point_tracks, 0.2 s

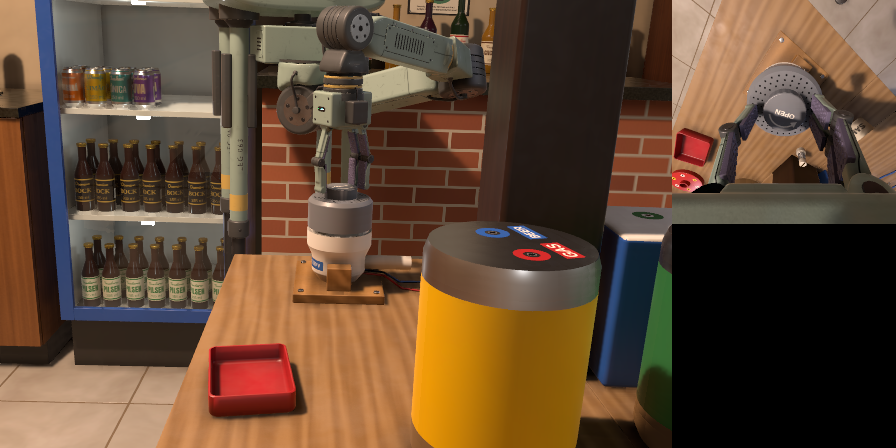R 7 -73 1144, -3 96 27, 79 -14 60, 67. Camera 427, 3 -96 -27
0: (341.4, 107.3, 1.112)
1: (318.1, 182.3, 1.118)
2: (359.2, 176.9, 1.171)

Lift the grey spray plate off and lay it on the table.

0: (341.4, 107.3, 1.112)
1: (322.1, 181.1, 1.128)
2: (355.2, 178.1, 1.160)
